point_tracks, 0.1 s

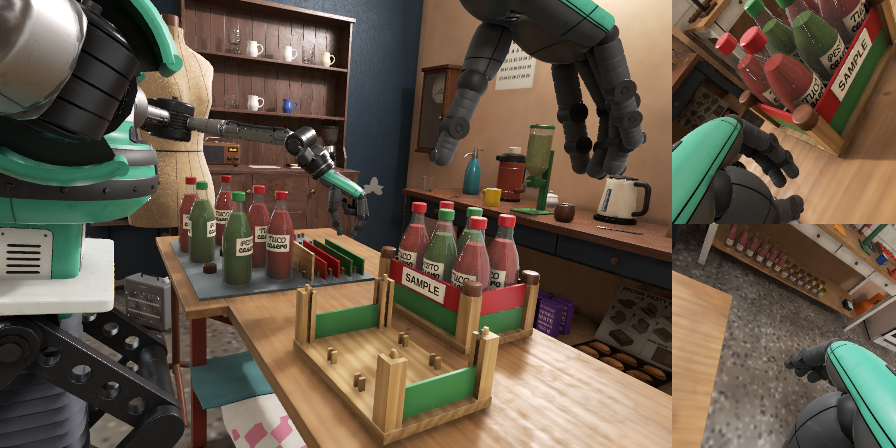R 140 -53 334, -7 97 21, 99 4 11, 96, tips 15 -12 123, 21 106 124, 4 106 125, -13 107 122, -28 104 102. L 25 12 981, -1 98 22, -100 -2 3, 14, tips 15 -32 125, 24 -61 125, 6 -61 125, -10 -40 66, -21 -40 59. Base. Camera 368, 6 -98 -21
0: (543.0, -16.6, 0.309)
1: (443.9, 149.1, 0.327)
2: (586.5, 158.5, 0.341)
3: (0.015, -0.012, 0.123)
4: (0.021, 0.106, 0.124)
5: (0.004, 0.106, 0.125)
6: (-0.013, 0.107, 0.122)
7: (-0.028, 0.104, 0.102)
10: (347.0, 175.3, 0.955)
11: (338.6, 228.4, 0.981)
12: (353.5, 228.6, 0.980)
13: (0.015, -0.032, 0.125)
14: (0.024, -0.061, 0.125)
15: (0.006, -0.061, 0.125)
16: (-0.010, -0.040, 0.066)
17: (-0.021, -0.040, 0.059)
base: (0.000, 0.000, 0.000)

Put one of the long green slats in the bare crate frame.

0: (543.4, -16.6, 0.308)
1: (444.2, 149.1, 0.327)
2: (586.8, 158.5, 0.341)
10: (346.3, 172.6, 1.012)
11: (338.3, 222.9, 1.036)
12: (352.3, 222.8, 1.040)
14: (0.024, -0.062, 0.125)
15: (0.006, -0.060, 0.125)
